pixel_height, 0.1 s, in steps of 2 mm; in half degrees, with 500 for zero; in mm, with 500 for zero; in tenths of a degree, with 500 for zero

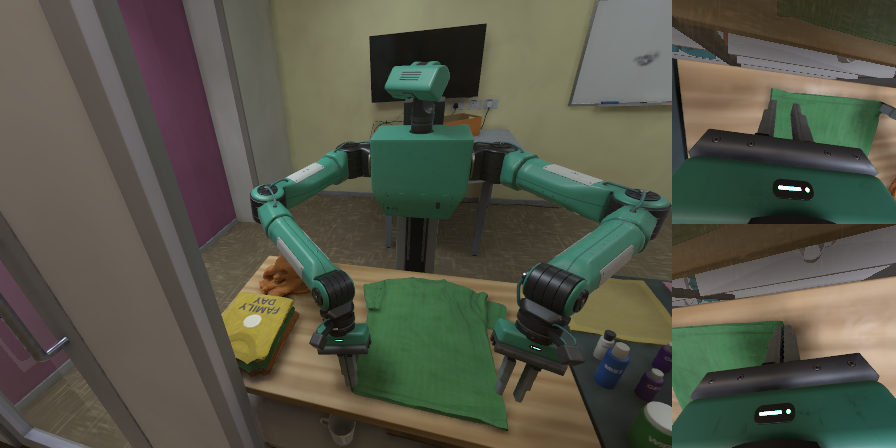R -12 635 448, 12 93 -35, -96 20 21, 3. L 280 568 364, -29 93 -23, -92 -20 34, 22. Base. Camera 1458, -3 48 88, 100 7 0

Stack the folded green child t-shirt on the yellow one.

R350378412500500500502 L509381453502500498503 B500500500
